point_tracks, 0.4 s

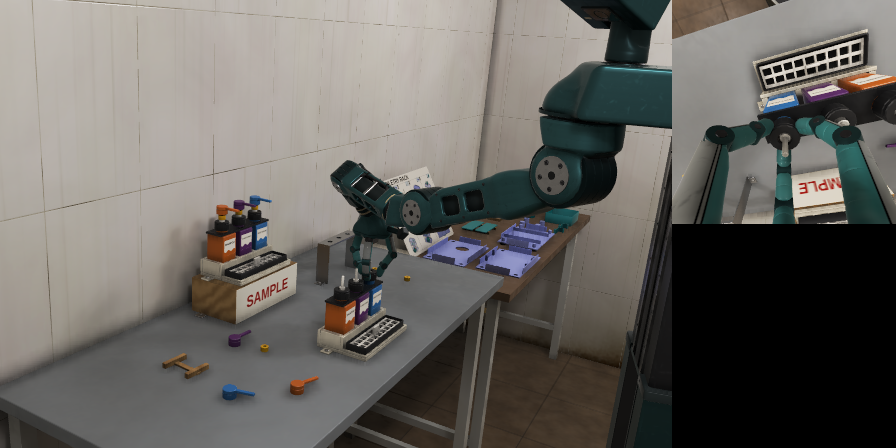R 81 115 1652, -6 96 28, -96 1 -26, 30, tips 0 -23 152, 21 12 152, -20 12 152. Base. Camera 702, 6 -96 -28
0: (372.6, 222.9, 1.619)
1: (378.5, 270.1, 1.659)
2: (358.7, 270.7, 1.646)
3: (0.000, -0.023, 0.152)
4: (0.021, 0.012, 0.152)
5: (-0.020, 0.012, 0.152)
base: (0.000, 0.000, 0.000)

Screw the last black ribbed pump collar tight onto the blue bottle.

0: (371.7, 222.8, 1.619)
1: (377.2, 268.9, 1.667)
2: (358.5, 271.9, 1.638)
3: (0.000, -0.024, 0.152)
4: (0.024, 0.014, 0.152)
5: (-0.023, 0.013, 0.152)
